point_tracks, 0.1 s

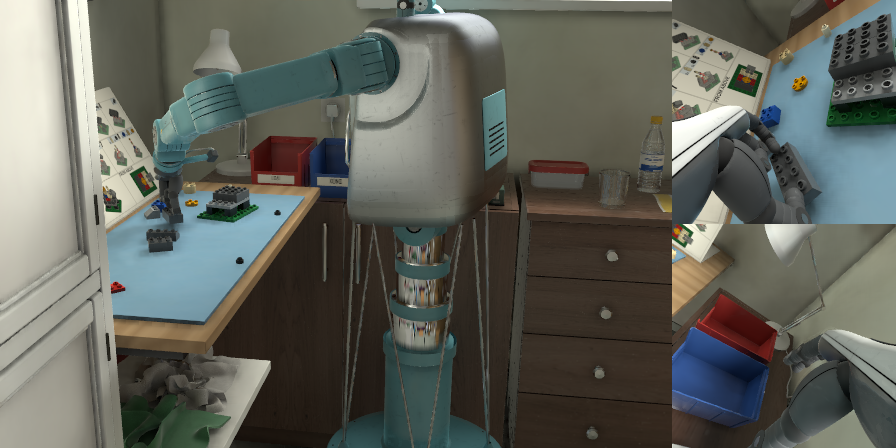R 133 -426 2313, 0 96 29, -90 -13 41, 96, tips 15 -12 123, 21 106 124, 4 106 125. L -367 -25 1841, 0 96 29, 41 26 -87, 30, tips 15 -16 108, 16 -78 108, 6 -44 69. Base. Camera 557, 0 -96 -29
0: (383.0, 27.9, 2.277)
1: (401.4, 72.8, 2.289)
2: (363.3, 70.6, 2.337)
3: (0.015, -0.012, 0.123)
4: (0.021, 0.106, 0.124)
5: (0.004, 0.106, 0.125)
10: (168.2, 159.3, 1.807)
11: (174.0, 214.6, 1.819)
12: (168.7, 209.0, 1.863)
13: (0.015, -0.016, 0.108)
14: (0.016, -0.078, 0.108)
15: (0.006, -0.044, 0.069)
base: (0.000, 0.000, 0.000)

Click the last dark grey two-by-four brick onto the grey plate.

0: (383.1, 27.9, 2.278)
1: (401.5, 72.8, 2.289)
2: (363.4, 70.5, 2.337)
10: (182.2, 149.3, 1.819)
11: (188.5, 203.3, 1.839)
12: (181.6, 200.1, 1.866)
13: (0.016, -0.021, 0.106)
14: (0.017, -0.072, 0.107)
15: (0.006, -0.044, 0.066)
